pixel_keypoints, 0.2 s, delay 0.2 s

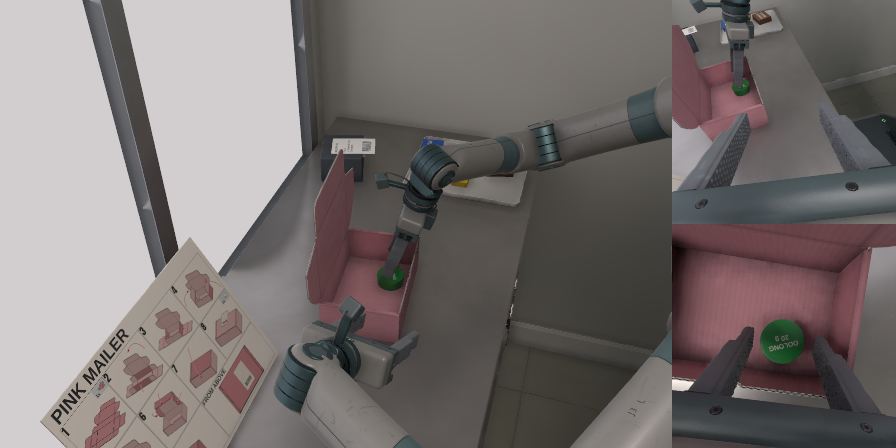R 119 76 1499, -26 71 65, 25 -60 76, 69. L 77 167 1095, 43 -9 90, 88 27 -40, 80. Base. Camera 1051, -4 -79 -61

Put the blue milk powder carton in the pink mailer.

R580423521558508517566465523 L517686500 B500500500
